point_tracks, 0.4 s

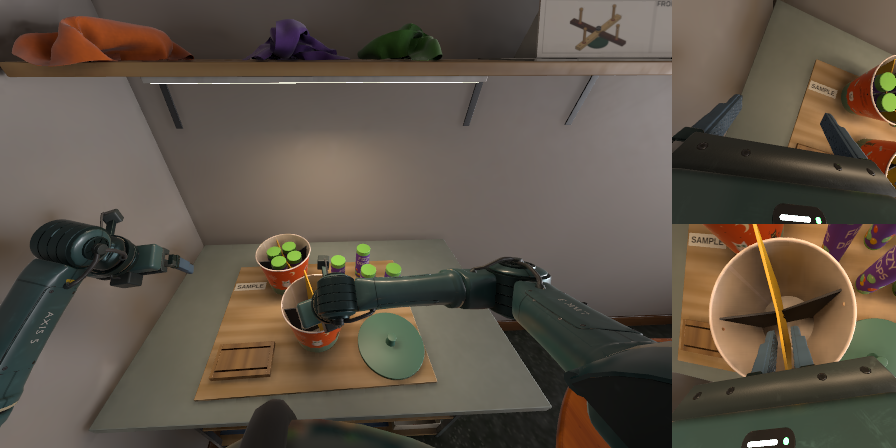R -39 215 547, -19 47 86, 91 -24 34, 20. L -402 111 525, -9 40 91, 98 -12 15, 110. Base. Camera 629, 0 -80 -59
0: (326.8, 304.5, 0.444)
1: (310.7, 316.0, 0.540)
2: (326.4, 309.7, 0.554)
10: (119.4, 257.9, 0.415)
11: (190.1, 267.4, 0.534)
12: (128.0, 275.7, 0.515)
base: (0.000, 0.000, 0.000)

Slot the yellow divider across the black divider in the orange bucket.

0: (329.5, 308.5, 0.428)
1: (310.9, 314.3, 0.529)
2: (327.1, 308.0, 0.542)
10: (119.5, 258.0, 0.415)
11: (190.2, 267.5, 0.534)
12: (128.1, 275.8, 0.515)
